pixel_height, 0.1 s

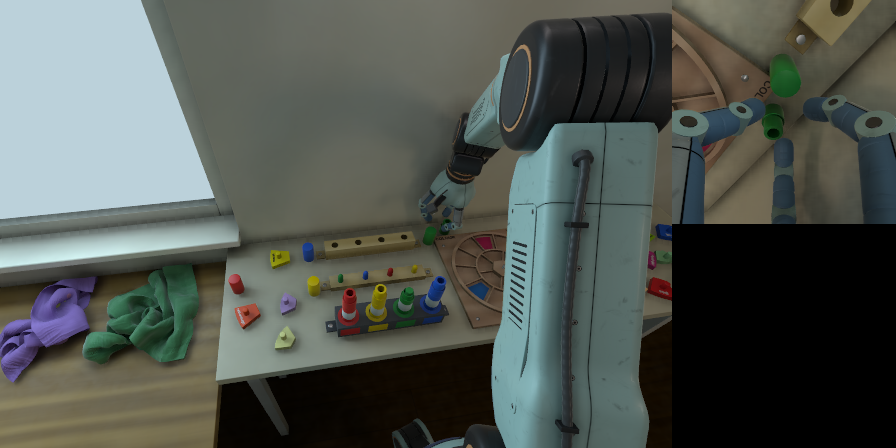R 258 590 555, -1 100 9, -28 -9 95, 36, tips 0 -26 146, 23 13 147, -23 13 147. Base. Camera 661, 0 74 67, 100 0 0

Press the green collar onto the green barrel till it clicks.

R440217071500500500499t500500500i500500500m500500500 B500500500
